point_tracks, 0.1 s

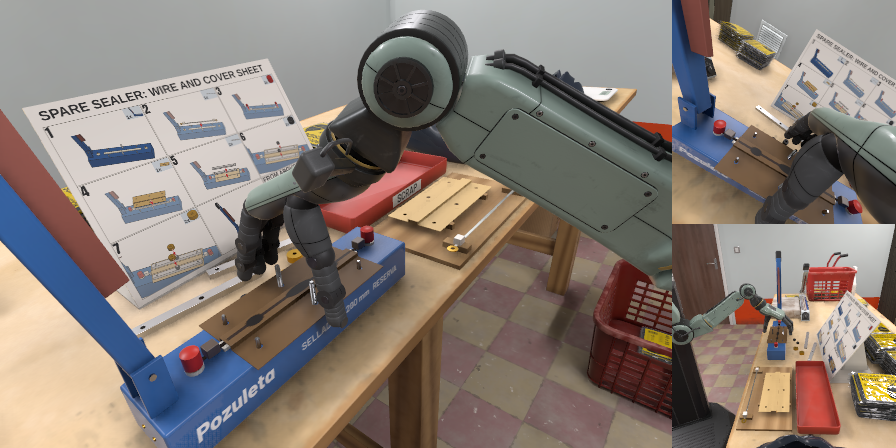R -52 70 452, -2 92 40, -76 -27 59, 115, tips 20 -13 147, 27 125 149, 5 126 150, -16 126 145. Base. Camera 352, -9 -87 -48
0: (284.0, 182.3, 0.403)
1: (334.0, 310.5, 0.412)
2: (248.9, 265.5, 0.492)
3: (0.020, -0.013, 0.147)
4: (0.027, 0.125, 0.149)
5: (0.005, 0.126, 0.150)
6: (-0.016, 0.126, 0.145)
base: (0.000, 0.000, 0.000)

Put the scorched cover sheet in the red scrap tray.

0: (285.9, 193.5, 0.409)
1: (334.9, 319.8, 0.418)
2: (250.6, 273.6, 0.498)
6: (-0.016, 0.127, 0.145)
